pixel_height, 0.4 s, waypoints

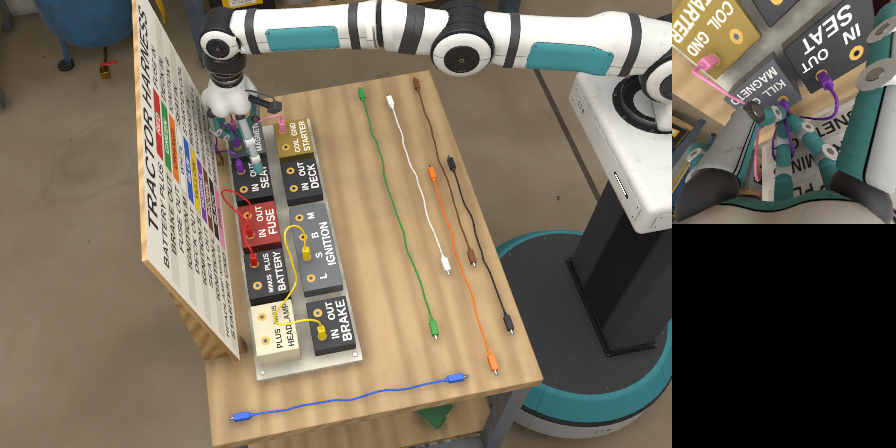R -257 1060 921, -9 100 -2, -98 -9 -19, 2, tips 0 -10 145, 111 -36 130, 6 7 146, -5 6 146, -112 -37 130. Base. Camera 1171, -4 84 55, 100 5 0

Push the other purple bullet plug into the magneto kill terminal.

R235136098500500500498t500514492i492502506m492489492r508490492l508503506
